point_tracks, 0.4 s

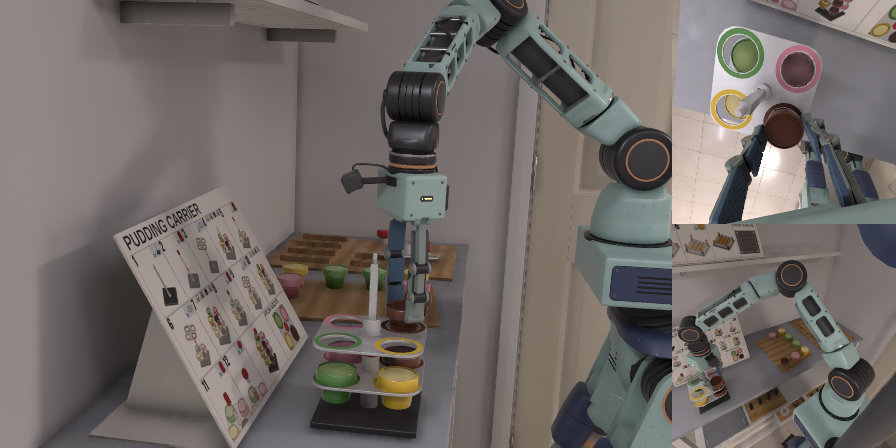R 95 106 1084, -4 98 21, -35 -21 91, 53. Base. Camera 474, 3 -98 -20
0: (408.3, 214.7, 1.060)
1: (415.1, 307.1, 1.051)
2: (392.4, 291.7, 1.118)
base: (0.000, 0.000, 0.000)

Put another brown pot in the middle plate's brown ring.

0: (407.9, 226.5, 1.062)
1: (416.9, 320.3, 1.048)
2: (390.2, 301.3, 1.126)
